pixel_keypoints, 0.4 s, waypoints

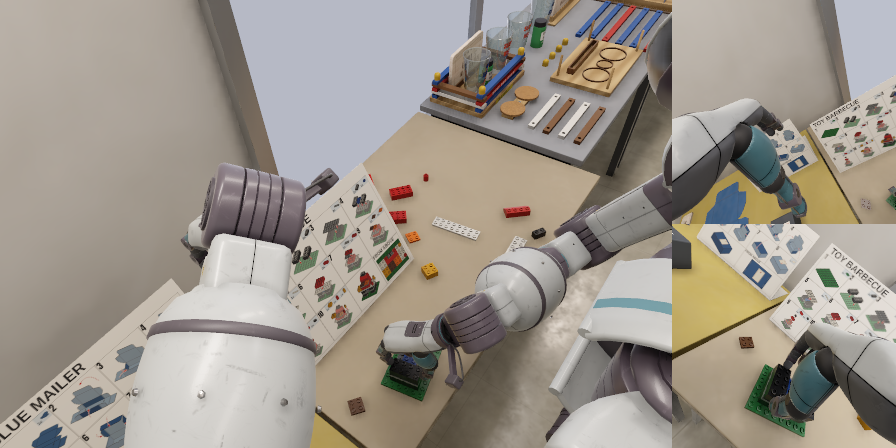R 147 298 1047, 10 66 75, -89 -28 36, 38, tips 21 17 153, 22 95 155, 9 56 78. L -126 76 694, 12 66 74, 76 42 -50, 119, tips 22 14 152, 30 -130 154, 6 -130 154. Base. Camera 1052, -12 -66 -74

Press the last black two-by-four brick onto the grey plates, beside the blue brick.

R569671506577717508560705502t503529495i504471493m500499501 L385494499445616499378546499 B501500500
